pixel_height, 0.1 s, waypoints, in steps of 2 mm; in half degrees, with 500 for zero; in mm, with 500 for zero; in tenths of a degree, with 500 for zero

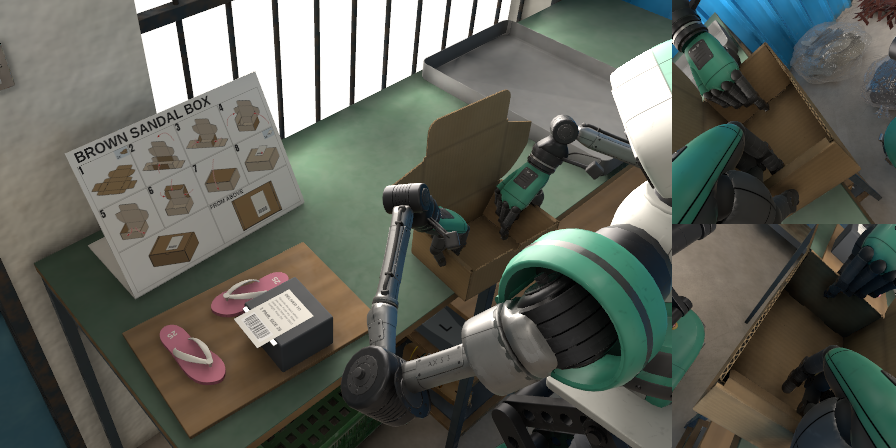R 383 1019 1072, 6 100 4, -82 7 -57, 40, tips 15 8 124, 15 83 125, 6 43 75, -10 40 66, -22 39 59. L 214 988 947, -2 100 0, -82 -1 -57, 0, tips 16 -42 122, 17 -59 123, 7 -45 63, -10 -43 56, -22 -41 51. Base. Camera 1867, 0 69 73, 100 -1 0

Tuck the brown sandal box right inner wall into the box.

R516226423499500500496t500500500i505491501m500500500r500500501l501500499 L442262435499500500500t503474487i504526487m500501500r500501500l500500500 B500500500
